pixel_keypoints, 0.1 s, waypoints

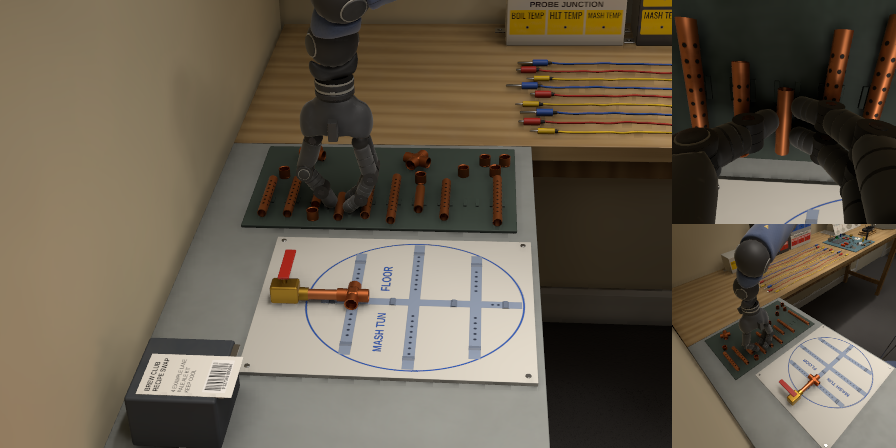R 7 -44 1777, 5 85 52, 99 2 -12, 10, tips 0 -16 177, 15 16 178, -15 16 178. Base. Camera 913, -5 -85 -52

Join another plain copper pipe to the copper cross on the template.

R497365491493466491508468490t500502500i500498499m500499500 B500500500
